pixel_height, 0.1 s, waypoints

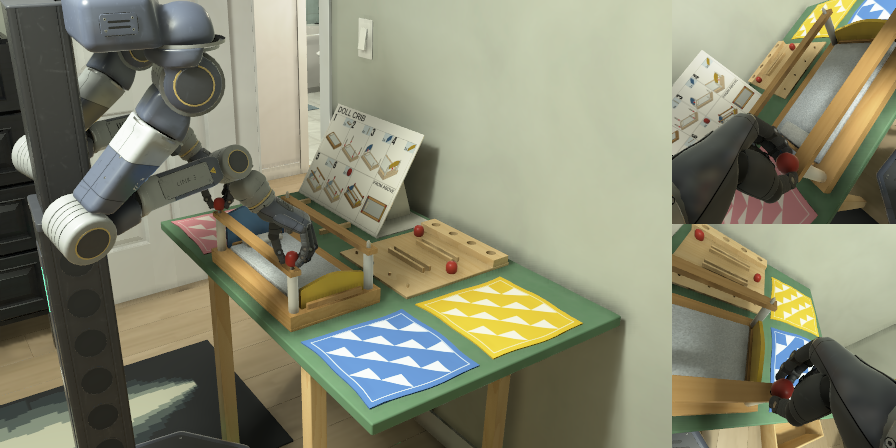R -91 621 1276, 0 100 0, 99 0 13, 20, tips 15 28 125, 21 62 125, 4 63 125, -13 57 121, -28 59 110. L -285 623 1578, 1 100 1, -99 1 -14, 18, tips 15 -29 124, 21 -63 126, 4 -60 125, -13 -56 122, -28 -58 110. Base. Camera 783, 0 40 92, 100 0 0

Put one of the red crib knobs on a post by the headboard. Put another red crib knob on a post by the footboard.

R291256161500499500485t501510498i500494499m500496499r500500500 L218204155500500501486t503479493i499515495m500504499l500500500 B500500500
